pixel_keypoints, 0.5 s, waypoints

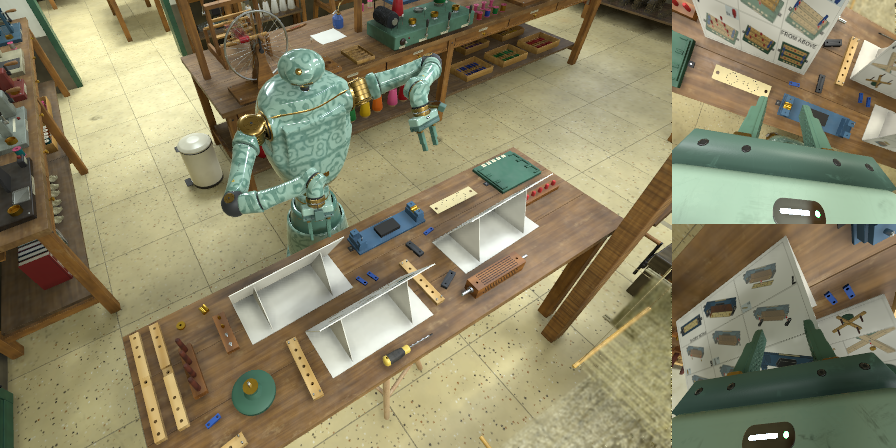R -57 40 1430, 10 90 42, 97 -18 15, 54. L 357 -300 1479, 33 85 40, -77 49 -41, 46. Base. Camera 1279, -6 -67 -74

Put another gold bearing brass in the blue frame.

R447490469443538473459524493 L585335500 B500500500
